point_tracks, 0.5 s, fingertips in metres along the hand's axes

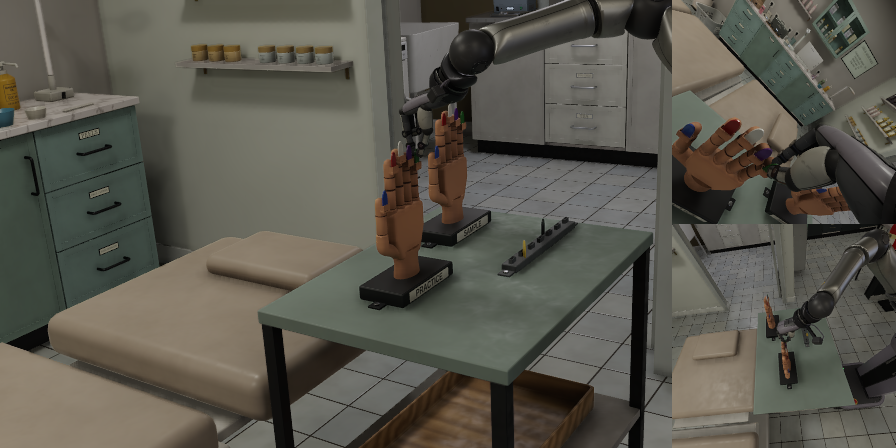R 137 -126 1512, 1 93 36, -71 -25 66, 0, tips 13 32 105, 15 45 106, 5 38 52, -9 36 47. Base. Camera 1468, -8 -95 -31
0: (417.3, 78.9, 1.469)
1: (420.2, 149.9, 1.506)
2: (411.2, 147.6, 1.519)
3 thumb: (0.013, 0.032, 0.105)
4 index: (0.015, 0.045, 0.106)
5 middle: (0.005, 0.038, 0.052)
6 ring: (-0.009, 0.036, 0.047)
base: (0.000, 0.000, 0.000)

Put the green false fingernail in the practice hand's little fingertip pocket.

0: (437.2, 54.4, 1.433)
1: (441.3, 128.1, 1.467)
2: (428.5, 125.2, 1.485)
3 thumb: (0.013, 0.026, 0.105)
4 index: (0.014, 0.053, 0.106)
5 middle: (0.005, 0.037, 0.057)
6 ring: (-0.008, 0.034, 0.053)
